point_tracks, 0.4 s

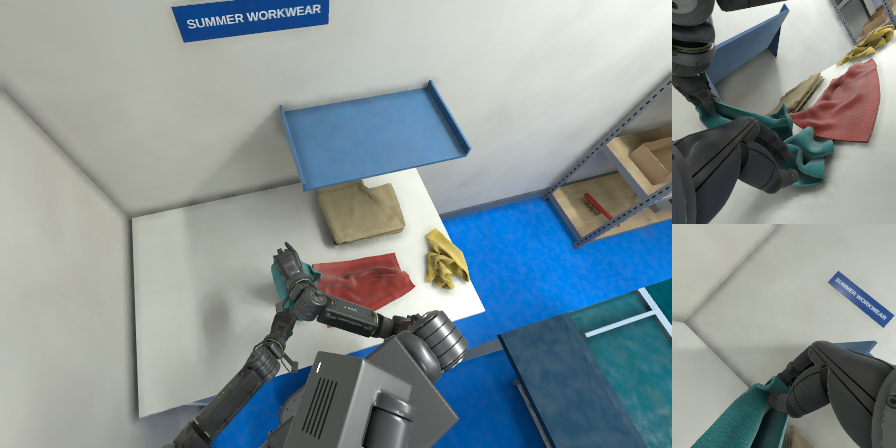R -171 105 1047, -34 -12 93, -34 -91 -24, 3, tips 14 26 105, 19 41 105, 4 42 105, -11 38 102, -24 75 92. L -134 309 1097, 9 16 98, -30 95 -13, 12, tips 12 -27 105, 17 -52 105, 3 -52 106, -10 -53 102, -23 -55 92. Base. Camera 1214, 6 -47 -88
0: (286.6, 267.2, 0.935)
1: (279.6, 261.2, 1.050)
2: (276.7, 254.5, 1.045)
3: (0.014, 0.026, 0.105)
4: (0.019, 0.041, 0.105)
5: (0.004, 0.042, 0.105)
6: (-0.011, 0.038, 0.102)
7: (-0.024, 0.075, 0.092)
10: (283.5, 326.0, 0.980)
11: (290.8, 326.0, 1.095)
12: (294.1, 316.0, 1.100)
13: (0.012, -0.027, 0.105)
14: (0.017, -0.052, 0.105)
15: (0.003, -0.052, 0.106)
16: (-0.010, -0.053, 0.102)
17: (-0.023, -0.055, 0.092)
base: (0.000, 0.000, 0.000)

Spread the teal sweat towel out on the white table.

0: (286.7, 267.2, 0.935)
1: (279.5, 260.8, 1.050)
2: (276.9, 254.9, 1.045)
3: (0.014, 0.038, 0.101)
4: (0.017, 0.032, 0.102)
5: (0.004, 0.039, 0.104)
7: (-0.024, 0.076, 0.091)
10: (312.9, 315.6, 1.014)
11: (315.5, 318.4, 1.128)
12: (319.6, 308.9, 1.134)
